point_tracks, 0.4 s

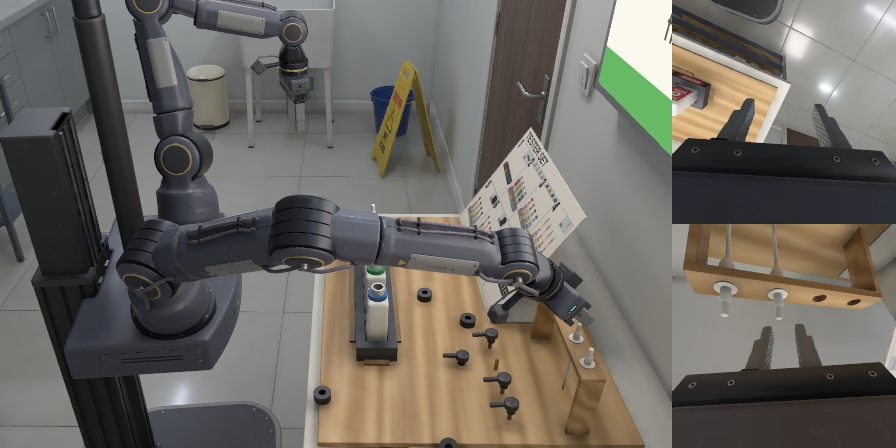R 413 150 1073, 67 45 59, -35 -50 79, 25. L -99 -254 1548, 0 85 53, -31 -51 80, 67. Base. Camera 907, 0 -85 -53
0: (544.5, 283.4, 1.003)
1: (587.1, 319.8, 1.055)
2: (569.5, 303.4, 1.091)
10: (292.9, 71.6, 1.484)
11: (290.1, 112.7, 1.583)
12: (299.4, 126.1, 1.512)
base: (0.000, 0.000, 0.000)

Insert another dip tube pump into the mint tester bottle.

0: (544.7, 288.9, 1.006)
1: (587.5, 324.9, 1.058)
2: (570.0, 308.4, 1.094)
10: (292.8, 71.5, 1.484)
11: (290.1, 112.7, 1.583)
12: (299.3, 126.1, 1.513)
